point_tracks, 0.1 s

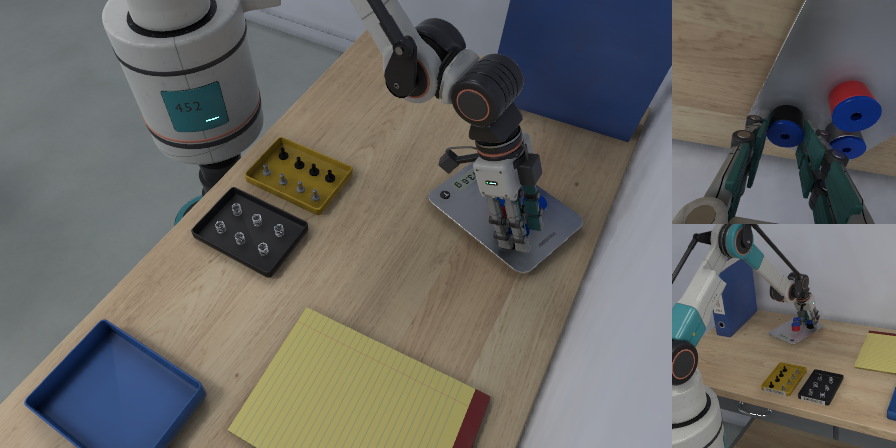R 293 7 833, 37 73 58, 57 -67 47, 39. Camera 736, -4 -60 -80
0: (504.6, 168.1, 0.764)
1: (510.9, 239.8, 0.820)
2: (525.9, 215.1, 0.847)

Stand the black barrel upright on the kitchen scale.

0: (504.7, 168.0, 0.764)
1: (512.0, 237.8, 0.822)
2: (524.8, 216.8, 0.845)
